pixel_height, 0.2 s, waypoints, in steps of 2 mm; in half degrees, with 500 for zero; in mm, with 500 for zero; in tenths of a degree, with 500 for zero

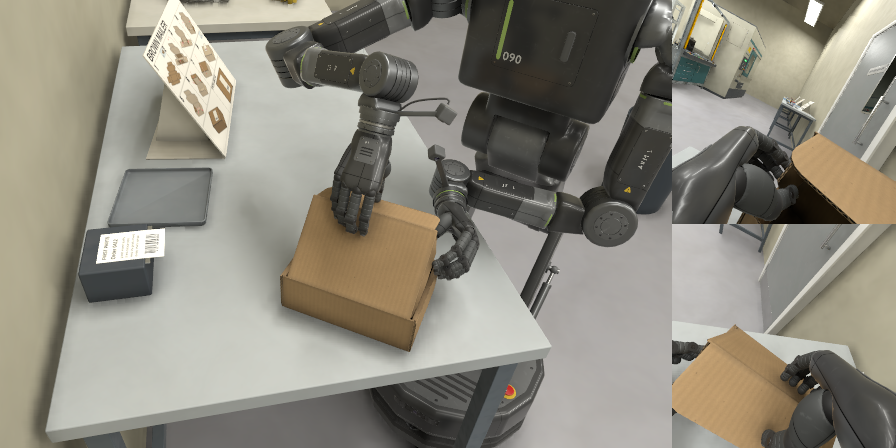R 81 574 706, 5 99 14, -38 15 -91, 65, tips 15 9 124, 21 88 125, 4 89 125, -12 83 121, -27 83 110. L 192 639 656, -64 30 -71, -65 28 70, 15, tips 15 -32 124, 21 -63 125, 3 -61 125, -12 -61 121, -28 -64 109. Base. Camera 1551, 3 65 76, 100 -4 0

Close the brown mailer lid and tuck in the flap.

R368210488500500500501t500498500i500498500m500500500r500499500l500501499 L434253458500500500501t500500500i500501500m500499500r500498501l500499500 B500500500
